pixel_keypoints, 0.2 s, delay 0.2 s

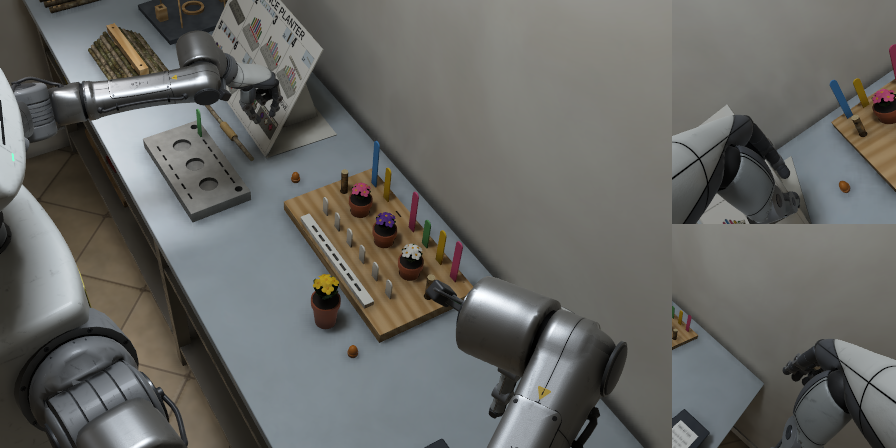R 226 175 953, -2 68 73, 79 -43 43, 104, tips 9 -10 133, 25 112 135, 7 113 135, -11 113 131. L -155 -237 1779, 7 63 77, -85 44 -29, 9, tips 16 -33 134, 17 -68 135, 7 -47 80, -11 -44 71. Base. Camera 1327, 2 -68 -73

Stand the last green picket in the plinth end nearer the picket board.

R714631500654765500727684500 L461299478460367479473359479t500500500i500500500m500500500r500500500 B500500500
